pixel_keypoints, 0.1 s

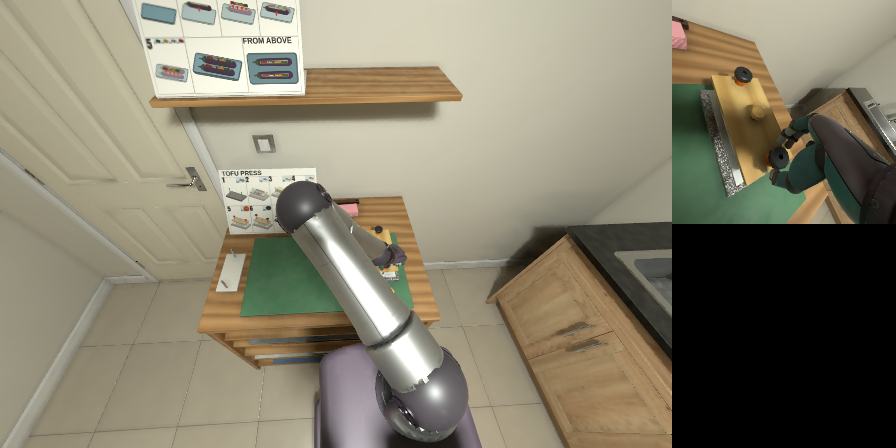R 195 150 930, 0 64 77, 75 -51 42, 40, tips 15 19 124, 24 74 126, 6 74 126, -10 41 66, -22 39 60. Base. Camera 934, 0 -63 -77

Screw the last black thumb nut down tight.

R555531498549566496550549502t500499500i500500500m500499500r500499500l500500500 B500500500
